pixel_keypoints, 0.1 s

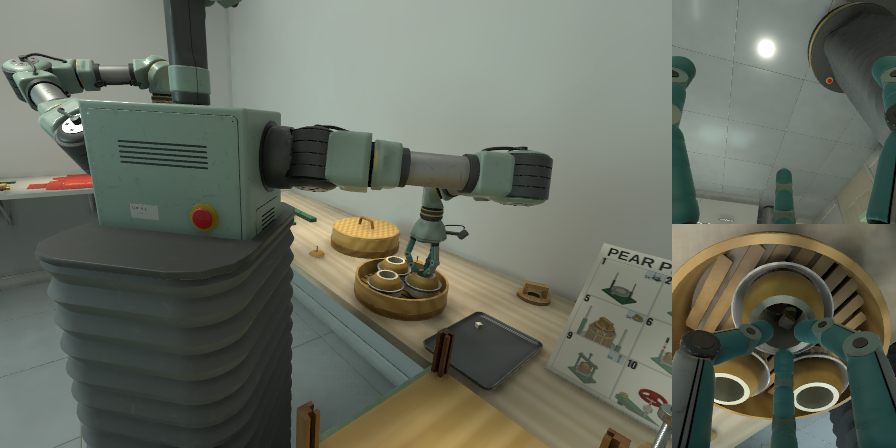R 248 126 921, -5 95 31, -69 19 -70, 22, tips 0 -19 146, 16 9 147, -16 9 146. L -503 -195 978, -5 95 30, 99 9 -12, 142, tips 0 82 147, 71 -41 147, -71 -41 147. Base. Camera 490, 5 -95 -30

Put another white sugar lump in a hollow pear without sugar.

R593502498590559501582566495t500500500i500500500m499500500 B500500500
